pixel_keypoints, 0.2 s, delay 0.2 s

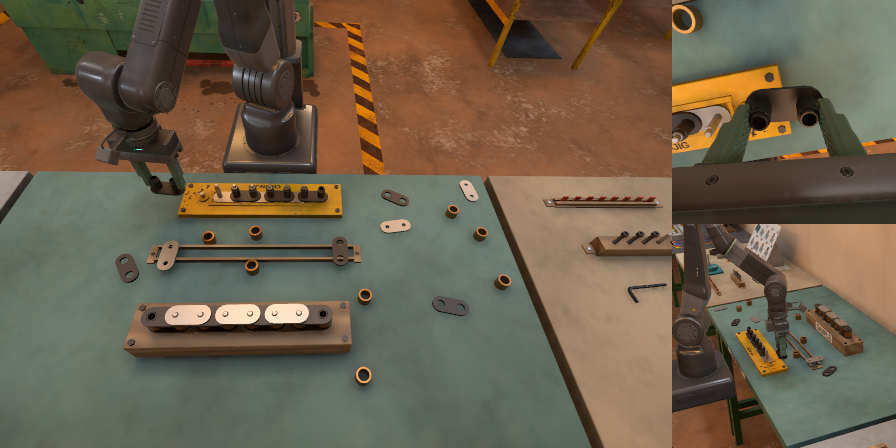R -363 -92 702, -6 60 80, -100 -9 0, 57. Base. Camera 626, 5 -60 -80

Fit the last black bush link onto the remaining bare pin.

R346351530380420528349420524 B500500500
